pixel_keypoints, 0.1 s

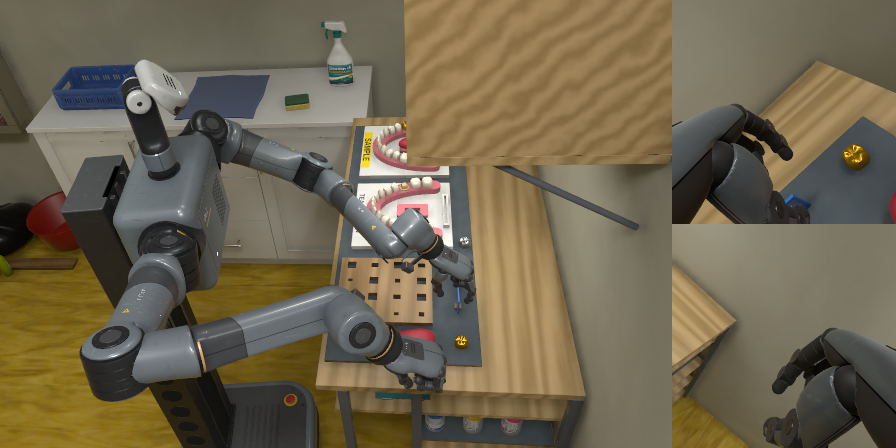R 148 275 1061, 9 73 68, 100 -7 -6, 13, tips 17 26 123, 25 66 125, 6 44 75, -13 40 67. L 287 170 1470, 10 73 68, -96 -10 25, 31, tips 17 -14 123, 26 -79 125, 6 -44 74, -13 -40 67. Camera 1270, -9 -72 -69

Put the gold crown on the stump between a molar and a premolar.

R583671500573733500594731500t500499500i500500500m500499500r500500500 L626585477615635476633634482t500500500i500500500m500500500r500500500
